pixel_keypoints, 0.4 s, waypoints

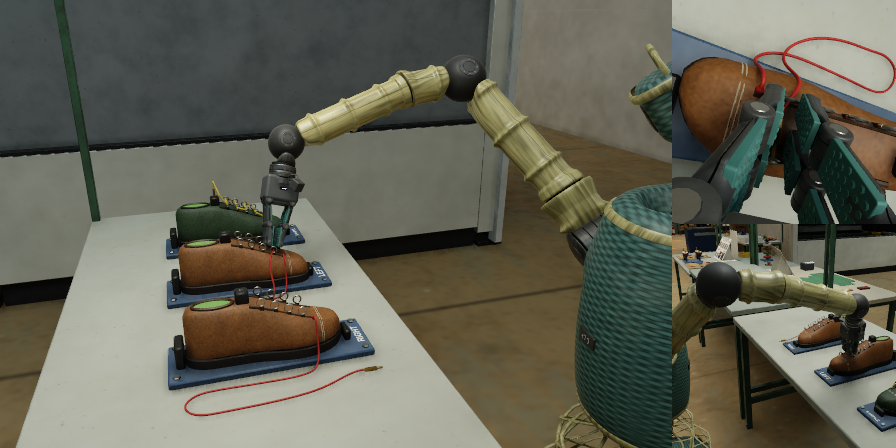R -146 36 1326, -12 99 -10, -93 -15 -35, 12. Camera 1426, -1 -94 -35

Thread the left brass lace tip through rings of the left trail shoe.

R444447502443523497432521498
